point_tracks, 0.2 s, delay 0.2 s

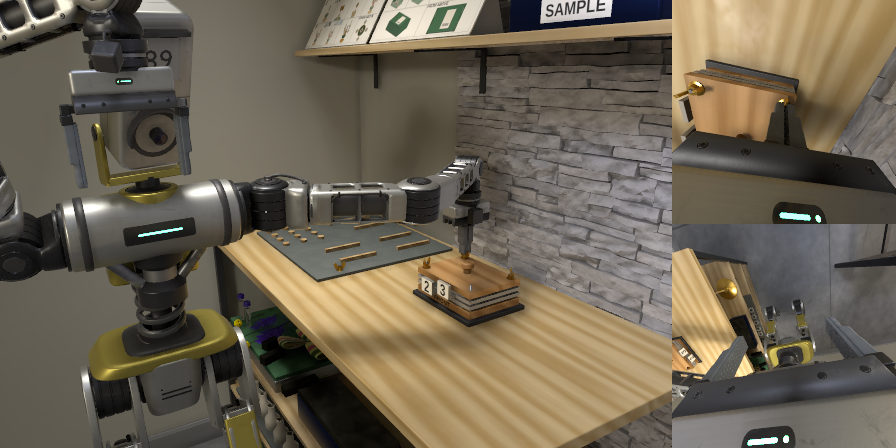R -247 -65 653, 4 96 29, -88 17 -44, 110. L 329 63 1357, 4 96 29, 89 -16 42, 3. Base. Camera 571, -4 -96 -29
0: (118.6, 68.0, 0.617)
1: (187.3, 163.4, 0.681)
2: (76.0, 176.7, 0.624)
10: (465.6, 202.1, 1.322)
11: (467.5, 246.7, 1.362)
12: (460.4, 248.3, 1.352)
base: (0.000, 0.000, 0.000)

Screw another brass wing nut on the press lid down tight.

0: (118.7, 68.0, 0.617)
1: (187.3, 163.4, 0.681)
2: (76.1, 176.7, 0.624)
10: (465.6, 201.6, 1.323)
11: (468.5, 247.5, 1.353)
12: (459.2, 246.6, 1.362)
